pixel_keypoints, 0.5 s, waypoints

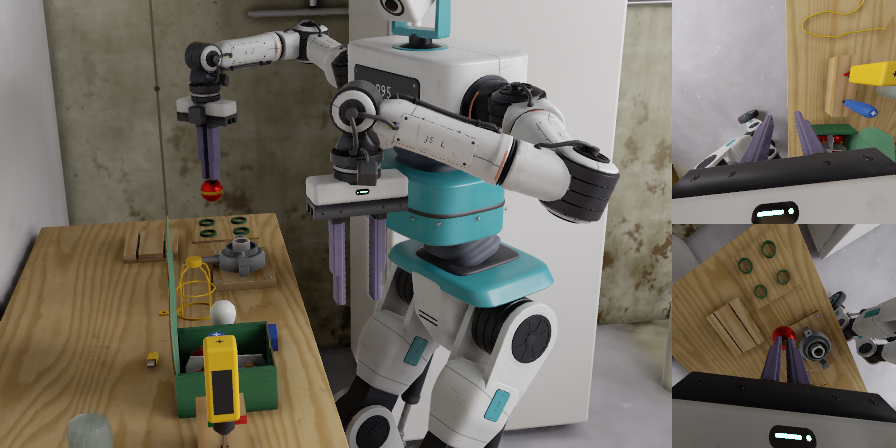R -279 -113 1982, 1 94 34, 88 15 -45, 10. L 30 93 1227, 1 94 33, -96 10 -26, 40. Base. Camera 744, -1 -94 -33

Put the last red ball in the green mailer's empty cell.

R350381395348466394359466400 L520477500 B500500500
